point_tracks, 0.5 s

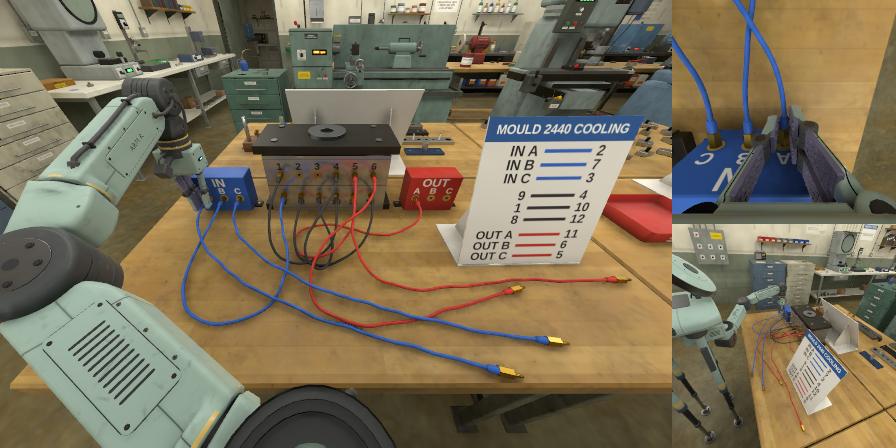R -358 -60 599, 0 76 65, -100 0 0, 13. Base. Head -14 41. Camera 405, 0 -75 -66
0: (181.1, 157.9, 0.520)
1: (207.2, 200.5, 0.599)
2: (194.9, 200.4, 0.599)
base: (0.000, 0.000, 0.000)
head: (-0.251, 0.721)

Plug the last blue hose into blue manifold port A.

0: (184.7, 155.4, 0.533)
1: (207.6, 197.2, 0.612)
2: (200.3, 197.2, 0.612)
base: (0.000, 0.000, 0.001)
head: (-0.252, 0.718)
